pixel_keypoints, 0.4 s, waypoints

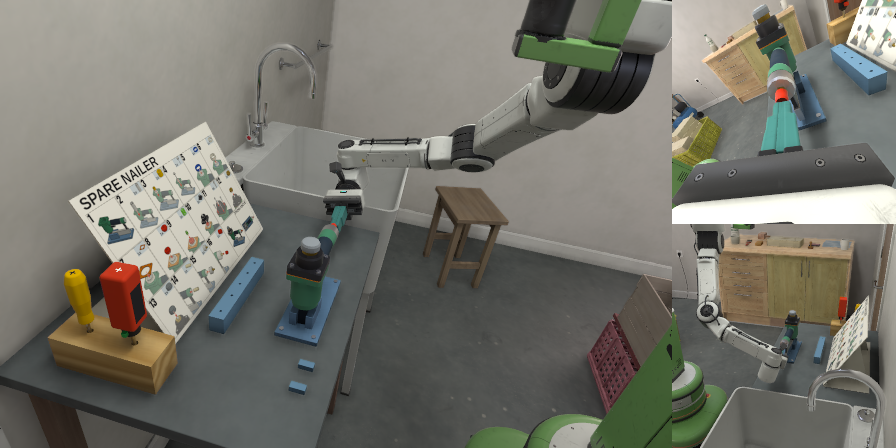R 0 6 1035, -23 64 -74, -96 -1 29, 0. Base. Camera 657, 11 -85 -52

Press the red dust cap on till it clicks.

R510449506513491501489492511 B500501503
